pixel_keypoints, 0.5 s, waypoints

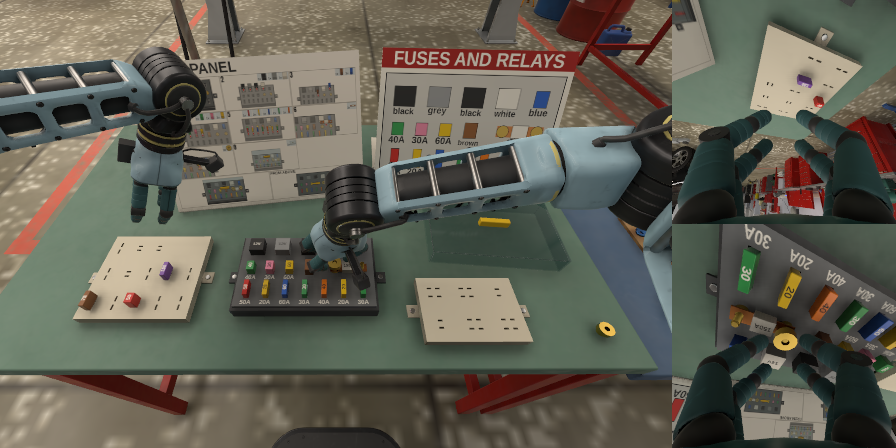R -7 53 560, -13 36 92, -91 32 -25, 31, tips 18 -23 131, 19 24 131, -19 22 131, -19 -22 131. L -313 -28 510, -47 67 57, 35 73 -58, 25, tips 19 20 131, 19 -21 131, -19 -21 131, -19 20 131. Base. Head 0 52. Camera 543, 0 -62 -78

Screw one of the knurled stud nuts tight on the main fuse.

R511495517493530502485565469t500500500i500499500m500501500r500499500 L324388500315486503315462497t500500499i500501500m500500500r500500500 B500500500
